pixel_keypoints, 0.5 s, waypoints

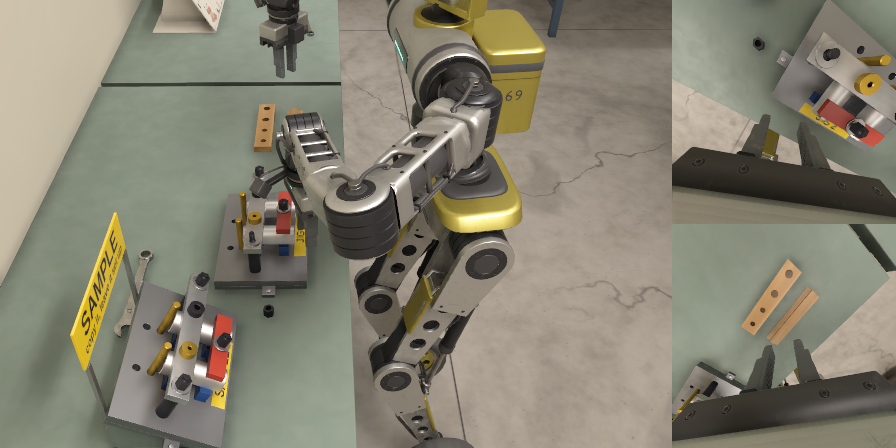R -113 -352 1573, -1 76 65, 60 -52 61, 28. L -52 14 1236, 0 76 65, -33 -62 71, 39. Base. Camera 924, 0 -76 -65

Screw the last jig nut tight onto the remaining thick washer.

R447193500443274500456262500 L438491467426563458457577478 B500500500
